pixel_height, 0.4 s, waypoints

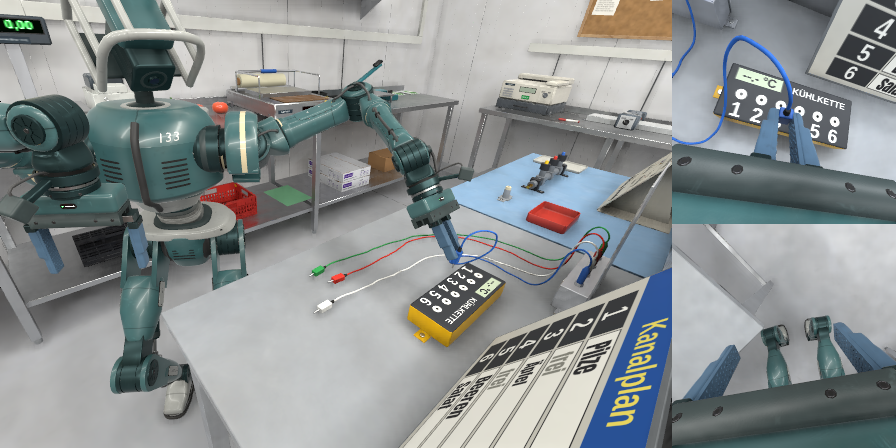R -346 321 415, 0 100 0, -98 0 -19, 110. L 256 358 547, 45 75 -48, -69 -5 -72, 14. Base. Camera 465, 3 49 87, 100 -6 0

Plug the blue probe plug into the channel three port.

R099260144 L465263091499507490487 B500500500
